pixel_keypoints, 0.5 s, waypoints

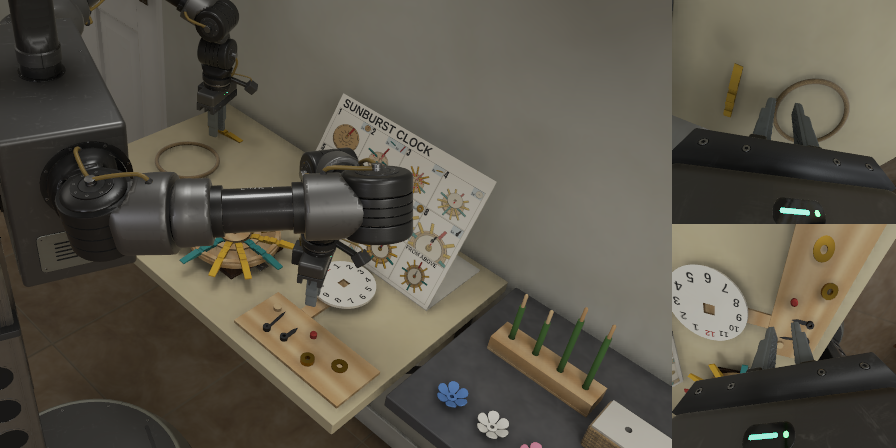R -43 134 1481, -10 77 63, -23 60 -77, 21. L -293 -235 1924, -10 78 62, -40 54 -74, 24. Base. Camera 1138, 10 -77 -63

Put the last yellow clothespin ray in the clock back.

R482532500 L385275551377342549391331549
